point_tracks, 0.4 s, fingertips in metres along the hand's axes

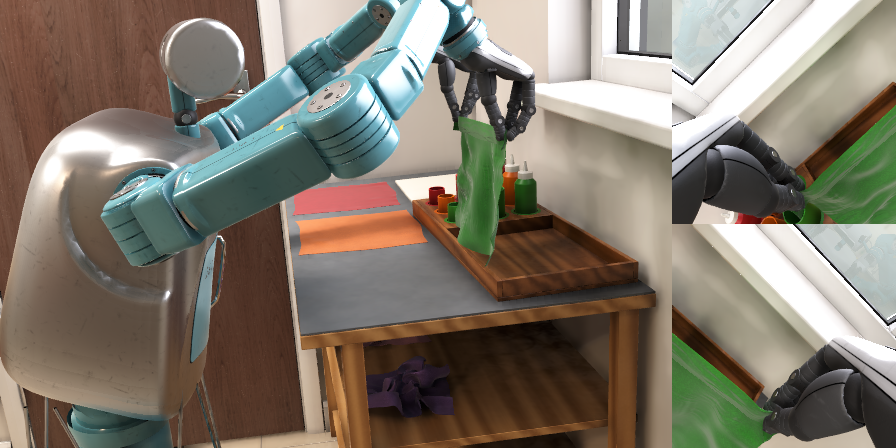R 250 -138 1073, 9 96 28, 99 -13 11, 0, tips 15 41 125, 22 51 126, 6 50 126. L 218 -193 1276, 9 96 28, -99 12 -11, 0, tips 14 -40 126, 22 -50 126, 3 -48 126. Base. Camera 442, -9 -96 -28
0: (502.7, 45.7, 1.040)
1: (498.2, 130.0, 1.072)
2: (511.3, 128.5, 1.074)
3 thumb: (0.015, 0.041, 0.125)
4 index: (0.022, 0.051, 0.126)
5 middle: (0.006, 0.050, 0.126)
10: (456.9, 42.2, 1.243)
11: (454.2, 113.2, 1.275)
12: (465.3, 111.9, 1.278)
13 thumb: (0.014, -0.040, 0.126)
14 index: (0.022, -0.050, 0.126)
15 middle: (0.003, -0.048, 0.126)
base: (0.000, 0.000, 0.000)

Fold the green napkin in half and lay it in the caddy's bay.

0: (501.8, 43.2, 1.038)
1: (497.4, 127.7, 1.071)
2: (510.4, 126.2, 1.073)
3 thumb: (0.020, 0.078, 0.106)
4 index: (0.018, 0.026, 0.113)
5 middle: (0.005, 0.038, 0.118)
10: (456.2, 40.1, 1.242)
11: (453.5, 111.2, 1.274)
12: (464.6, 110.0, 1.276)
13 thumb: (0.019, -0.079, 0.106)
14 index: (0.018, -0.026, 0.113)
15 middle: (0.005, -0.036, 0.118)
